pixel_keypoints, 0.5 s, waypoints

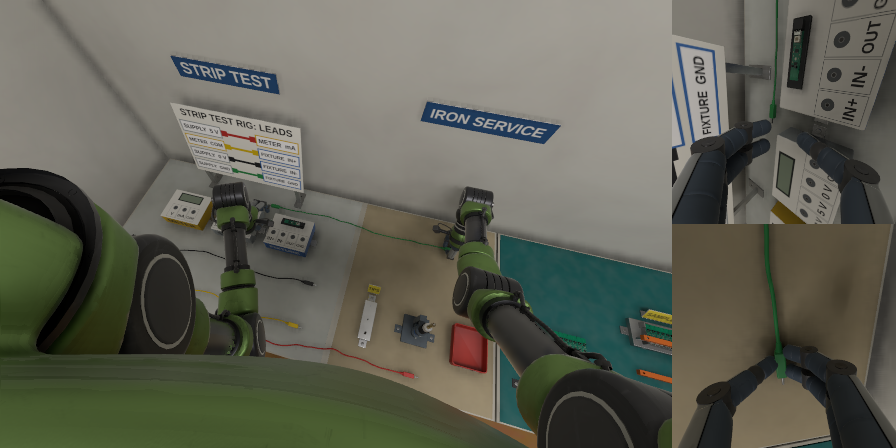R 397 83 984, 7 38 92, 27 -89 35, 6, tips 0 -15 145, 12 8 147, -12 8 146. L -248 -25 940, 15 -12 98, -21 97 15, 28, tips 0 23 145, 12 -22 146, -12 -22 146. Base. Camera 935, 0 -46 -89

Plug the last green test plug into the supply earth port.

R651566404639563428641557418t500526487i500480490m500481490 L472492517478502515482478517t500500500i500500500m500500500 B500500500
